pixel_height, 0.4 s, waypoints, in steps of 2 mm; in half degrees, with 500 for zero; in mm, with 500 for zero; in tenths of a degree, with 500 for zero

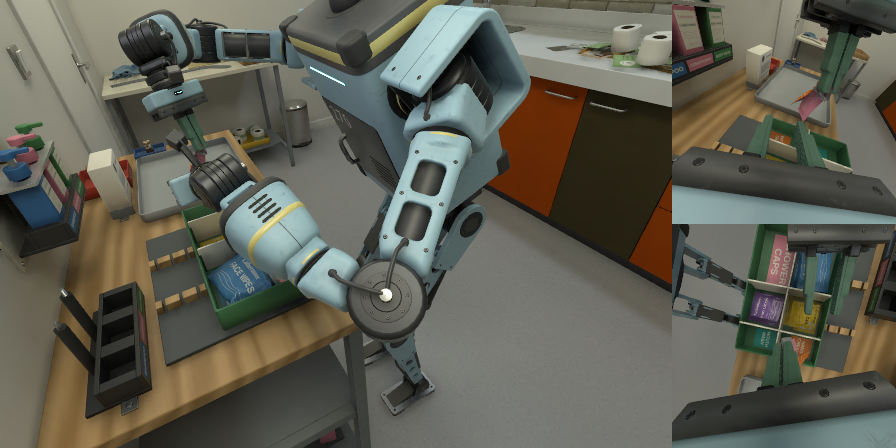R -322 295 730, 27 94 -20, -60 0 -80, 2. L -322 337 644, -58 35 74, 78 -2 62, 31. Base. Camera 1352, -5 59 81, 100 9 0

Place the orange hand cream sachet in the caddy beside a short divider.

R199143529500500500498 L190178509523486457497 B500500500
